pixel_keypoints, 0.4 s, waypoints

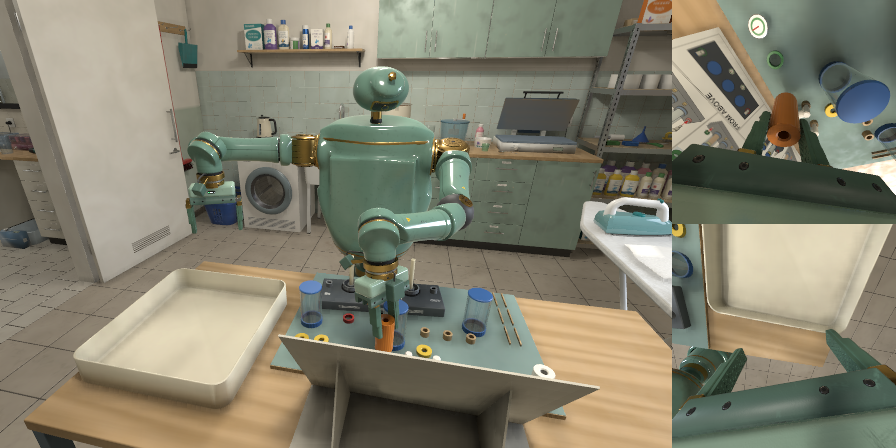R -325 7 956, -1 92 39, -98 8 -20, 110. L 103 215 726, 11 96 26, 78 -24 58, 38. Base. Camera 1479, 0 -92 -40

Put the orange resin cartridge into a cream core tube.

R376440500 L550510531562579536549595533 B500500500
